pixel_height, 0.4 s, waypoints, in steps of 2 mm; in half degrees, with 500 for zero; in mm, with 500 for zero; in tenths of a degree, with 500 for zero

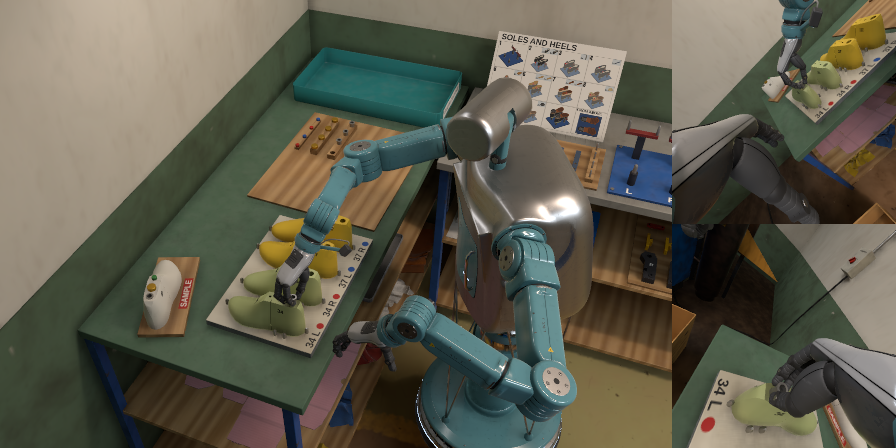R -140 1308 1169, -3 100 0, -75 -2 -66, 8, tips 15 35 124, 24 57 125, 6 59 125. L 31 1249 941, 0 100 0, 91 0 -41, 96, tips 15 12 123, 21 -106 124, 4 -106 125. Base. Camera 2246, -2 67 74, 100 3 0

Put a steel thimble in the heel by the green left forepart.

R293297468500491500492t500507498i500497499m500496498 L366357498500500500500t500500500i500500500m500500500 B500500500
